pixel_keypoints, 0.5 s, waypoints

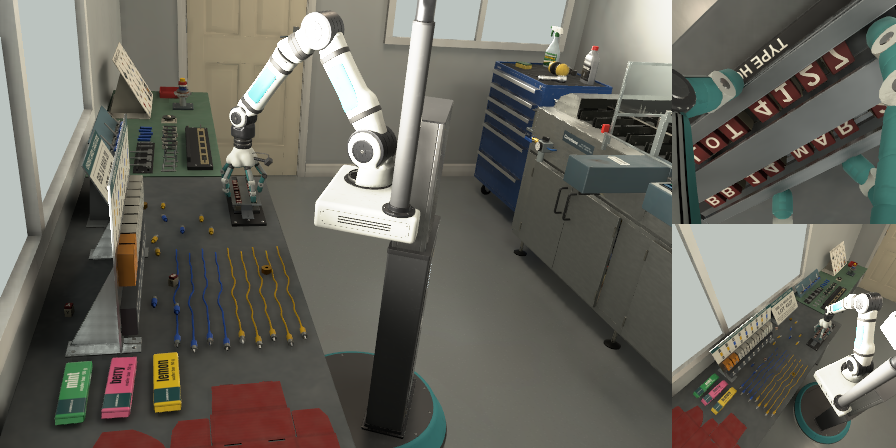R -316 -118 2148, -8 90 42, -97 2 -23, 99, tips 0 -58 147, 88 -29 145, 33 46 147, -35 46 146, -100 -32 140. Base. Camera 883, 8 -90 -42

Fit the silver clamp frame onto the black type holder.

R406397501421447500390447502t500508499i500500500m500494500r502495500l500500500 B500500500
